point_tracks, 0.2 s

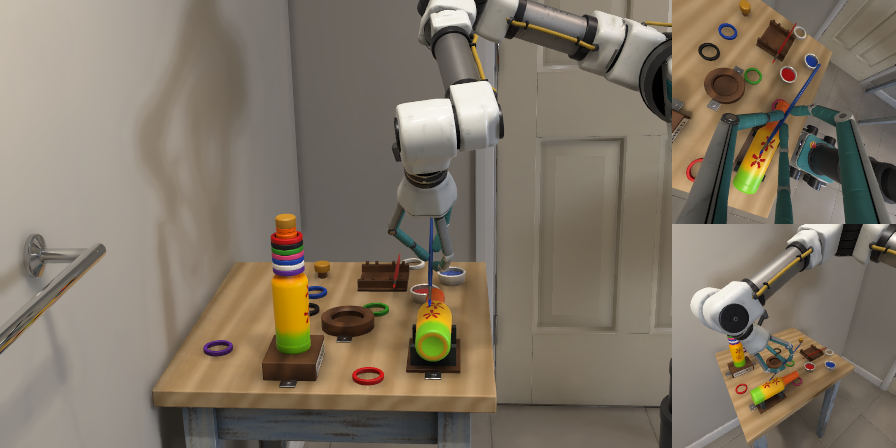R 147 49 1475, 11 59 80, 99 -1 -13, 15, tips 0 -6 199, 16 9 199, -15 9 200. Camera 636, -5 -95 -30
0: (426.8, 208.1, 1.379)
1: (417.9, 254.3, 1.478)
2: (440.3, 254.2, 1.473)
3: (0.000, -0.006, 0.199)
4: (0.016, 0.009, 0.199)
5: (-0.015, 0.009, 0.200)

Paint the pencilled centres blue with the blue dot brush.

0: (428.3, 212.2, 1.369)
1: (424.0, 258.6, 1.466)
2: (437.0, 258.6, 1.464)
3: (0.000, 0.003, 0.196)
4: (0.016, 0.002, 0.198)
5: (-0.014, 0.001, 0.199)
